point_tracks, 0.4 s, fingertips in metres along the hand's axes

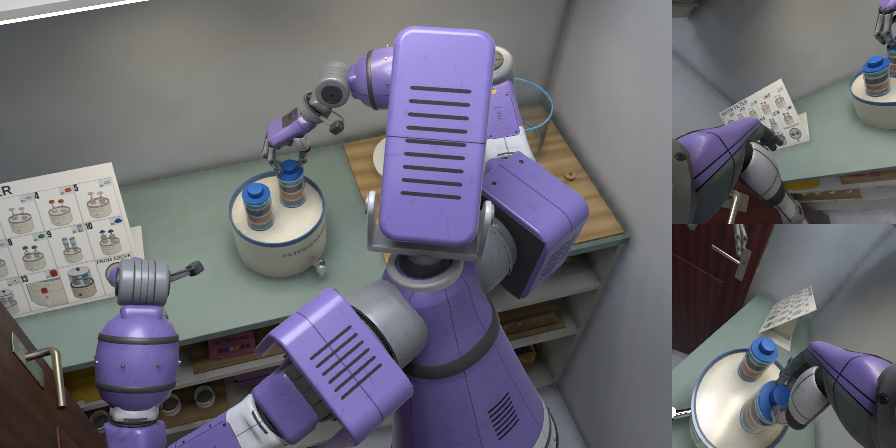R -99 -126 1482, 4 62 78, -100 8 -2, 25, tips 15 26 124, 24 66 125, 7 67 125, -10 40 60. L -326 136 1219, 2 63 78, 60 62 -51, 96, tips 15 13 123, 21 -106 124, 4 -106 125, -13 -107 122. Base. Camera 1307, -3 -63 -78
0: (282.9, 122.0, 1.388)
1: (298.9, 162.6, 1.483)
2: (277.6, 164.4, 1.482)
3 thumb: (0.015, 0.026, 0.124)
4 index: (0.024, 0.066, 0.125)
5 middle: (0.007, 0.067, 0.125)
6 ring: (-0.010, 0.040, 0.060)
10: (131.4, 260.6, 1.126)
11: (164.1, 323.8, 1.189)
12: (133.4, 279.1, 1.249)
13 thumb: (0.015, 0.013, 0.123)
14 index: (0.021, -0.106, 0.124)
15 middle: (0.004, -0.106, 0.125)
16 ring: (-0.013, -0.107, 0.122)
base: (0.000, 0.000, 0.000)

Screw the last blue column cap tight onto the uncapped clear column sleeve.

0: (283.1, 121.7, 1.389)
1: (294.3, 166.2, 1.477)
2: (282.4, 161.2, 1.487)
3 thumb: (0.016, 0.037, 0.122)
4 index: (0.023, 0.060, 0.124)
5 middle: (0.006, 0.061, 0.123)
6 ring: (-0.010, 0.042, 0.056)
10: (131.5, 260.6, 1.127)
11: (164.2, 323.8, 1.190)
12: (133.5, 279.2, 1.250)
